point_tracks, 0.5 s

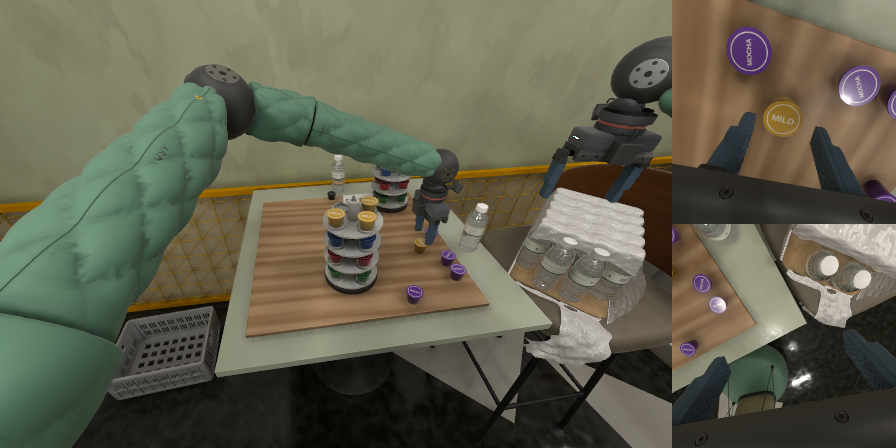R 476 -60 524, 1 81 59, 99 8 -12, 110. L 256 28 782, 1 81 59, 21 58 -79, 54. Base. Camera 565, -1 -81 -59
0: (615.8, 130.0, 0.453)
1: (542.3, 190.0, 0.531)
2: (615.2, 194.3, 0.516)
10: (431.2, 197.2, 0.711)
11: (428.9, 240.7, 0.752)
12: (417.0, 225.3, 0.811)
base: (0.000, 0.000, 0.000)

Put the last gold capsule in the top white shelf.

0: (615.6, 130.1, 0.453)
1: (542.2, 190.1, 0.531)
2: (615.0, 194.3, 0.516)
10: (428.8, 204.1, 0.724)
11: (426.8, 246.5, 0.765)
12: (415.2, 230.9, 0.824)
